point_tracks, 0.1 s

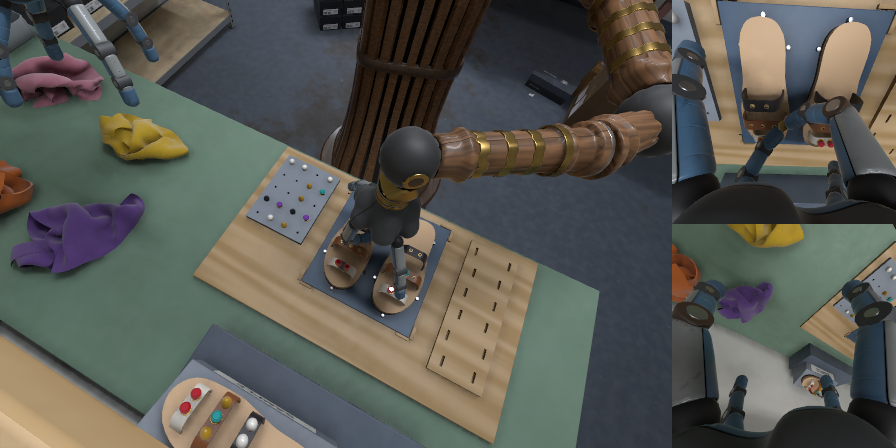R -402 -248 520, -8 65 75, 81 48 -33, 195, tips 0 -110 179, 109 0 179, 0 109 179, -109 0 179. L 82 28 688, -6 42 91, 94 -29 20, 11, tips 0 15 162, 130 0 170, 0 -15 162, -130 0 170. Camera 743, 6 -42 -91
0: (43.2, -19.8, 0.430)
1: (53.4, 50.2, 0.556)
2: (127.3, 93.8, 0.485)
3: (0.000, -0.110, 0.179)
4: (0.109, 0.000, 0.179)
5: (0.000, 0.109, 0.179)
6: (-0.109, 0.000, 0.179)
10: (384.3, 210.9, 0.580)
11: (379.5, 233.9, 0.691)
12: (366.6, 238.1, 0.685)
13: (0.000, 0.015, 0.162)
14: (0.130, 0.000, 0.170)
15: (0.000, -0.015, 0.162)
16: (-0.130, 0.000, 0.170)

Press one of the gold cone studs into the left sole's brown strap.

0: (43.2, -19.5, 0.430)
1: (53.4, 50.3, 0.556)
2: (127.4, 94.0, 0.485)
10: (407.3, 228.9, 0.567)
11: (397.9, 249.1, 0.679)
12: (386.8, 254.2, 0.673)
13: (0.000, 0.014, 0.161)
14: (0.129, 0.000, 0.170)
15: (0.000, -0.013, 0.161)
